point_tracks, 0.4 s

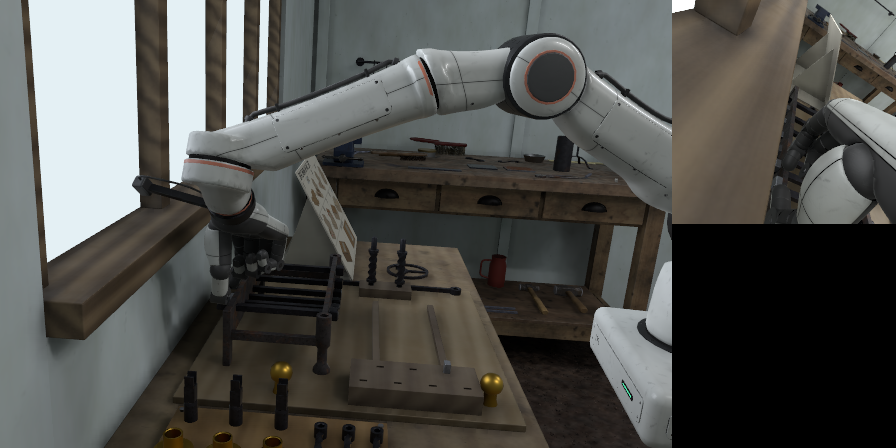R -171 114 976, -12 93 35, 20 -32 93, 9, tips 24 45 154, 25 89 157, 9 62 105, -14 57 94, -30 56 83. Base. Camera 481, 5 -97 -26
0: (233.8, 224.9, 0.934)
1: (226.1, 297.5, 0.963)
2: (232.5, 289.8, 0.990)
3: (0.024, 0.045, 0.154)
4: (0.025, 0.089, 0.157)
5: (0.009, 0.062, 0.105)
6: (-0.014, 0.057, 0.094)
7: (-0.030, 0.056, 0.083)
base: (0.000, 0.000, 0.000)

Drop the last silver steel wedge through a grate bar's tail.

0: (246.1, 216.1, 0.925)
1: (238.0, 289.6, 0.954)
2: (244.1, 282.1, 0.981)
4: (0.025, 0.088, 0.157)
6: (-0.014, 0.057, 0.093)
7: (-0.030, 0.056, 0.084)
